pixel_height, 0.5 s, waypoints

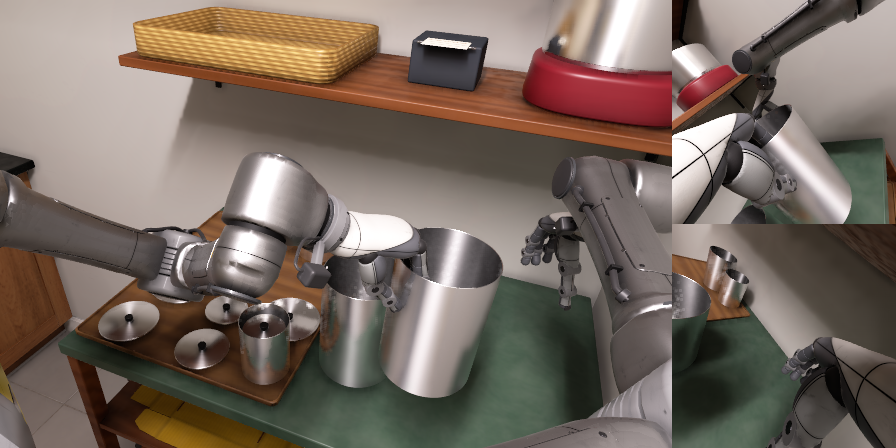R 354 454 601, 0 100 0, -7 0 100, 93, tips 10 -3 134, 25 106 136, 7 105 136, -12 106 132. L 101 397 468, 26 96 11, -89 28 -36, 0, tips 17 -44 134, 25 -59 135, 5 -57 136, -11 -63 131. Base. Camera 733, 3 52 85, 100 -5 0

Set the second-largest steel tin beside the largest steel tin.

R545276279500500500499t500500500m500500500 L396357232500500499500t500468484i496517493m501509495r500503499 B500500500
